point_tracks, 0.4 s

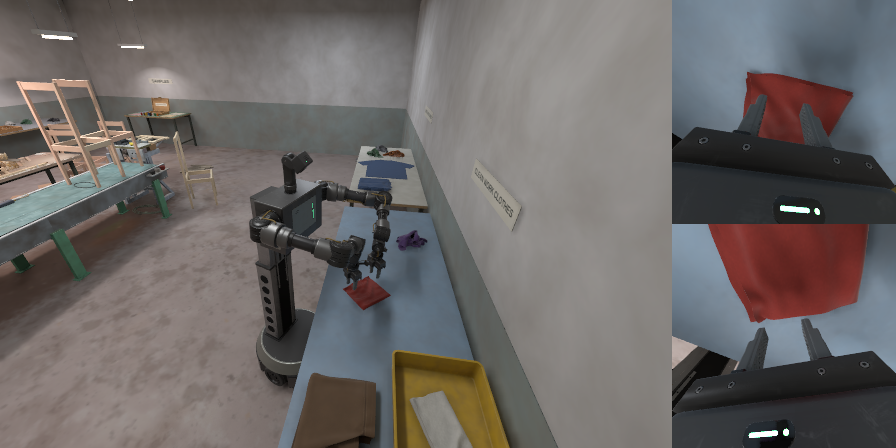R 87 345 1587, -3 86 51, 57 44 -70, 48. L 231 297 1675, -3 86 51, 57 44 -70, 47. Base. Camera 1180, 2 -86 -50
0: (351.7, 267.4, 1.525)
1: (346.9, 280.4, 1.610)
2: (354.1, 287.4, 1.563)
10: (375.8, 256.8, 1.613)
11: (377.4, 275.9, 1.651)
12: (370.0, 269.6, 1.698)
base: (0.000, 0.000, 0.000)

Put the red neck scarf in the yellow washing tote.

0: (359.1, 275.1, 1.480)
1: (353.7, 288.0, 1.565)
2: (360.9, 295.1, 1.521)
10: (384.1, 263.3, 1.570)
11: (385.2, 282.5, 1.611)
12: (377.8, 276.1, 1.655)
